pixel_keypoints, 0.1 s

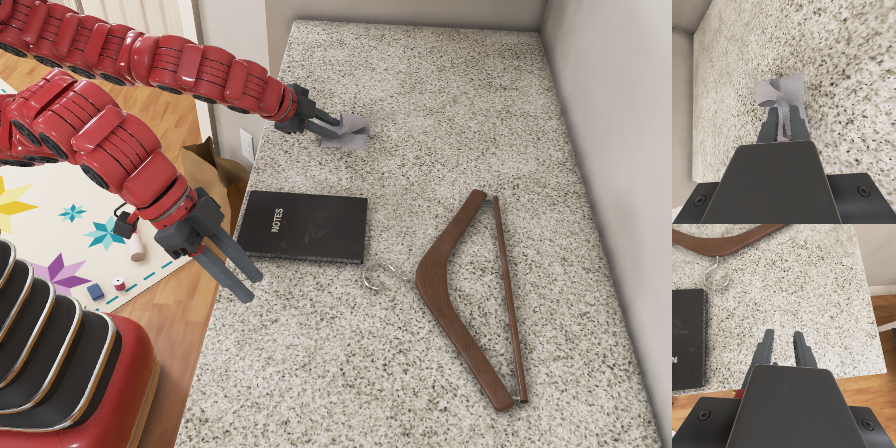R -114 78 816, 56 68 47, -25 68 -69, 24. L -7 -185 1209, 62 18 77, -12 98 -13, 14. Camera 757, 1 -71 -70

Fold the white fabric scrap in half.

R351494500 L451310489490362488493338491
